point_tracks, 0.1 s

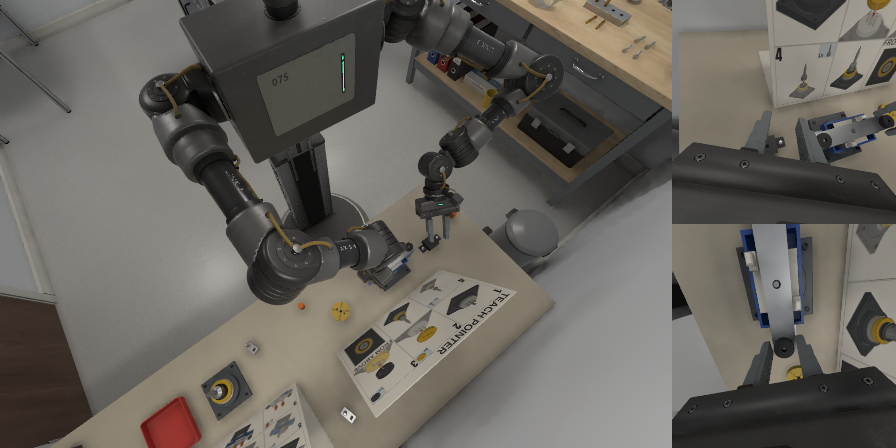R 104 153 918, 5 39 92, 68 66 -32, 33. L 302 35 906, 17 91 37, -98 20 -4, 35. Base. Camera 1837, -4 -39 -92
0: (372.4, 263.4, 0.808)
1: (363.7, 268.1, 0.926)
2: (376.3, 280.7, 0.910)
10: (435.4, 196.4, 0.862)
11: (428.4, 236.8, 0.905)
12: (446.5, 233.1, 0.907)
base: (0.000, 0.000, 0.000)

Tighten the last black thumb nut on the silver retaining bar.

0: (372.6, 263.6, 0.808)
1: (361.5, 271.9, 0.922)
2: (378.7, 276.9, 0.914)
10: (435.5, 196.4, 0.862)
11: (428.5, 236.8, 0.905)
12: (446.5, 233.1, 0.907)
